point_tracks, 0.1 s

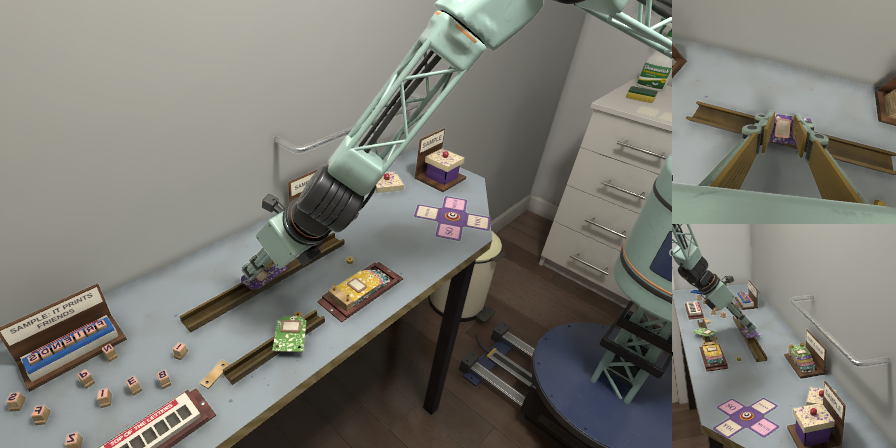R -172 94 1014, -48 40 78, 64 -44 62, 37. Camera 726, 1 -81 -59
0: (279.0, 245.9, 0.920)
1: (248.5, 271.6, 0.996)
2: (267.7, 258.7, 1.032)

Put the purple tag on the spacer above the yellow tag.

0: (279.0, 245.8, 0.920)
1: (250.4, 270.3, 1.000)
2: (266.0, 259.9, 1.029)
